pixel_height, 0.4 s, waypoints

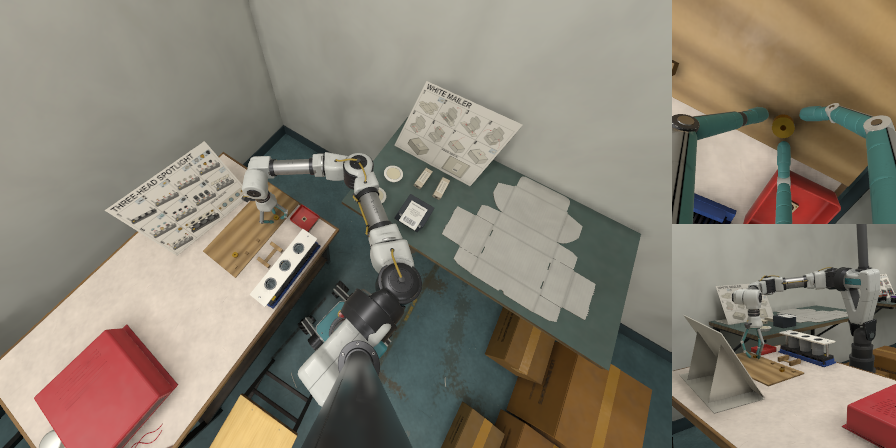R -280 966 404, 0 100 0, 57 0 82, 40, tips 0 -26 200, 23 13 199, -23 13 199. Base. Camera 987, 0 93 36, 100 0 0

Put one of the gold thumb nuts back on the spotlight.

R275216021500500500486t500509500i494496500m506497500 B500500500
